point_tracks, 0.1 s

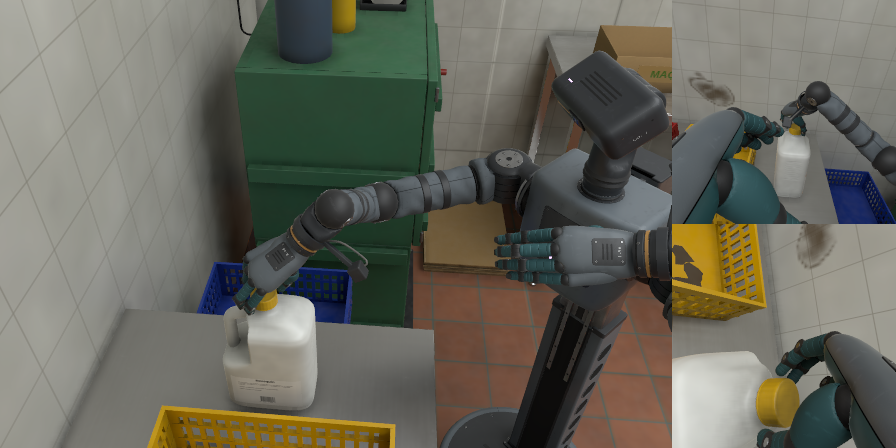R -124 126 1097, -25 49 84, -77 42 -48, 54, tips 15 12 125, 24 82 126, 7 82 125, -10 41 66, -21 39 60. L 286 30 887, -35 8 93, 94 4 34, 96, tips 15 12 123, 21 -106 124, 4 -106 125, -13 -107 122, -28 -104 102. Camera 1073, -1 -76 -65
0: (276.5, 265.4, 0.997)
1: (281.8, 285.1, 1.115)
2: (246.6, 305.1, 1.080)
3: (0.015, 0.012, 0.125)
4: (0.024, 0.082, 0.126)
5: (0.007, 0.082, 0.125)
6: (-0.010, 0.041, 0.066)
7: (-0.021, 0.039, 0.060)
10: (599.3, 240.0, 0.775)
11: (569.6, 245.6, 0.907)
12: (501.9, 243.2, 0.867)
13: (0.015, 0.012, 0.123)
14: (0.021, -0.106, 0.124)
15: (0.004, -0.106, 0.125)
16: (-0.013, -0.107, 0.122)
17: (-0.028, -0.104, 0.102)

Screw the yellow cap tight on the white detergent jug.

0: (283.3, 260.2, 1.007)
1: (277.8, 282.2, 1.122)
2: (251.2, 308.2, 1.075)
6: (-0.010, 0.041, 0.065)
7: (-0.021, 0.039, 0.059)
10: (599.2, 240.2, 0.775)
11: (569.5, 245.8, 0.908)
12: (501.8, 243.4, 0.868)
